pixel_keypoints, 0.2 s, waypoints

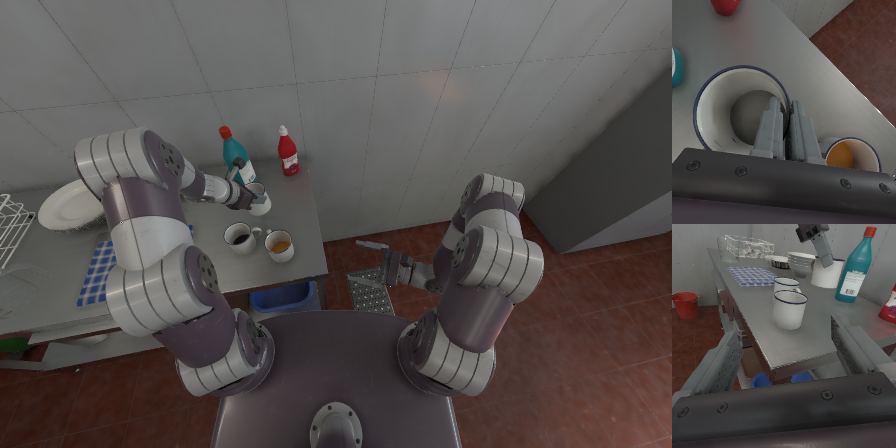R 59 108 698, -96 -19 21, 24 -94 25, 94. L -250 -86 788, 37 2 93, 76 56 -31, 11. Head 0 56. Camera 772, 0 -56 -83

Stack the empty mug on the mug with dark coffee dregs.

R560567500 L380465441415474450411470447
